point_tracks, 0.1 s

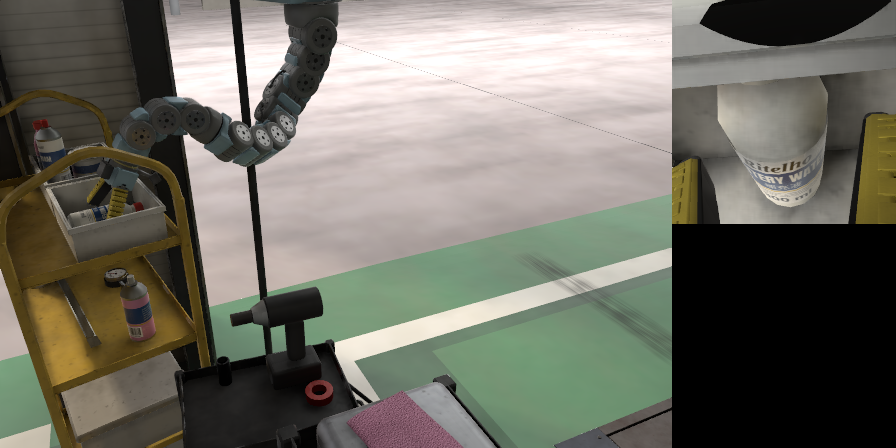R -567 -21 1340, -45 88 15, 64 43 -63, 92. Base. Camera 1590, -2 -90 -44
0: (119.8, 169.9, 1.322)
1: (91.8, 204.8, 1.375)
2: (109.3, 224.4, 1.304)
base: (0.000, 0.000, 0.000)

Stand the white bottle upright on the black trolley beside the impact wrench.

0: (120.1, 176.3, 1.328)
1: (92.1, 210.9, 1.380)
2: (109.6, 230.6, 1.310)
